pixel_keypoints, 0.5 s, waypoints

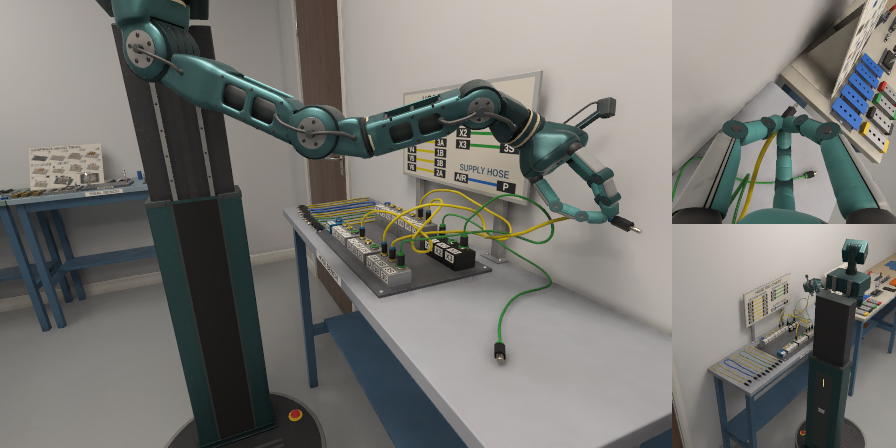R 392 -20 500, 49 81 -32, -80 28 -53, 0, tips 0 -10 152, 5 3 150, -9 5 151. Base. Camera 1230, -6 -95 -30

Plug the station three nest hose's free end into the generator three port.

R723399455791484467787491469t500505498i496498498m507496496 B500500500
